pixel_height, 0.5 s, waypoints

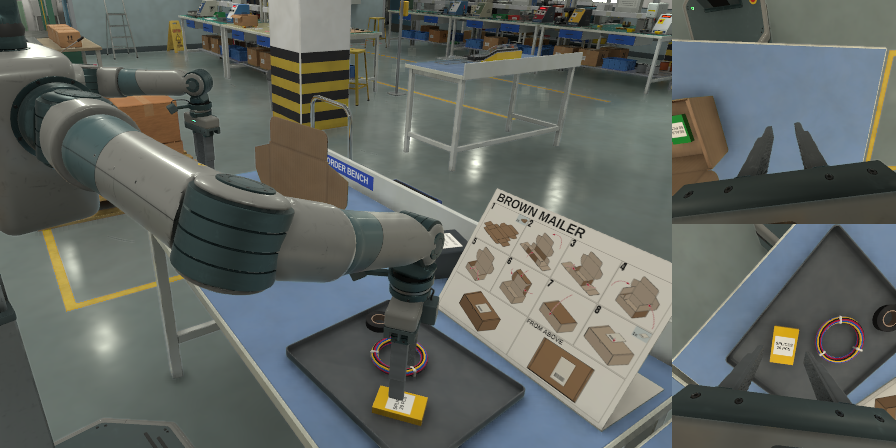R 121 604 673, 0 100 1, 33 -1 94, 75. L -394 542 1514, 0 100 0, -69 0 73, 40. Base. Camera 684, 1 43 90, 100 -1 0

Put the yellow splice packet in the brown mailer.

R399401018500501500500 L205167142 B500500500
